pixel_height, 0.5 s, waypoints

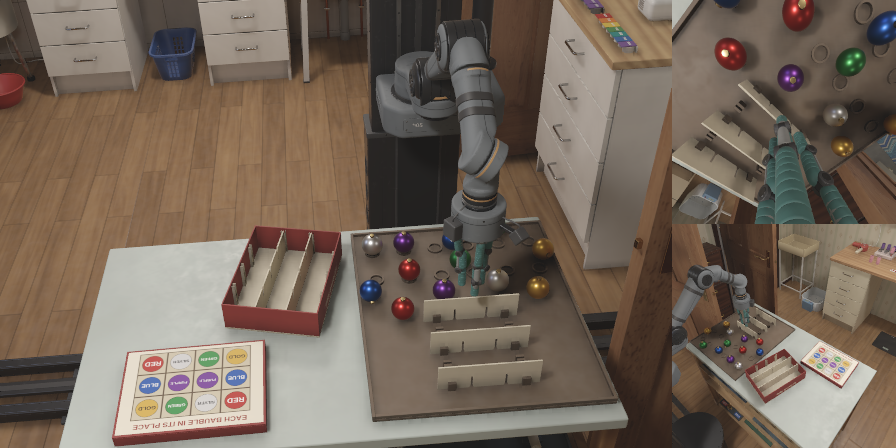R 225 1059 1174, 0 100 0, -6 0 100, 28. Base. Camera 1164, -3 61 79, 100 4 0

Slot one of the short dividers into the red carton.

R470295068500499500500
